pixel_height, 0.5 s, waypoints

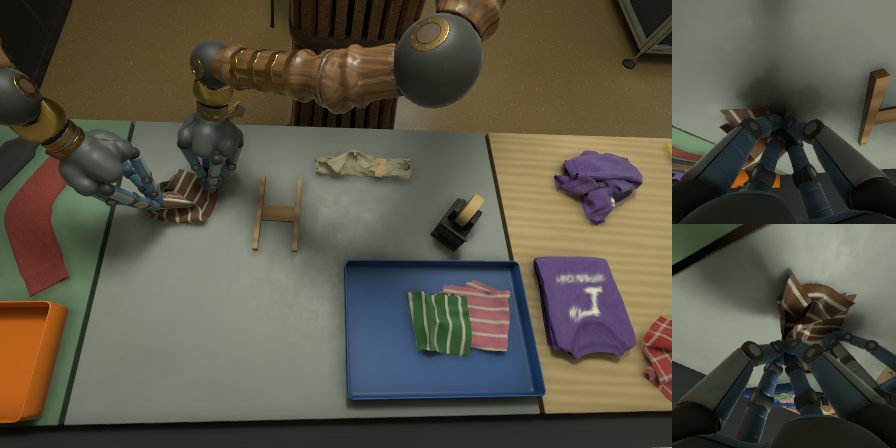R -342 701 326, 37 92 -13, 85 -28 45, 0, tips 0 -9 180, 11 1 182, 1 9 183, -9 0 183. L -246 769 411, -20 91 -37, 90 32 28, 0, tips 0 9 181, 13 -2 182, 1 -8 183, -9 0 184. Base. Camera 800, 6 93 37, 100 -7 0

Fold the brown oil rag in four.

R144193112500495500500t500527482i458499468m500456469r543500469 L208175062500510496500t500471480i458502469m499544469r546500468 B500500500
